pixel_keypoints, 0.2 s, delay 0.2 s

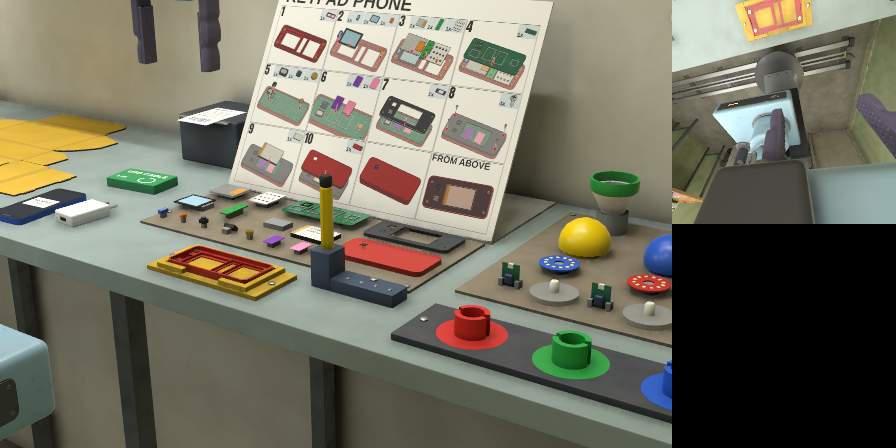R -179 -168 958, 2 94 34, 81 18 -56, 72. Base. Camera 421, -2 -94 -34

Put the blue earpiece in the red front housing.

R306098529291229533342244523 B500500500
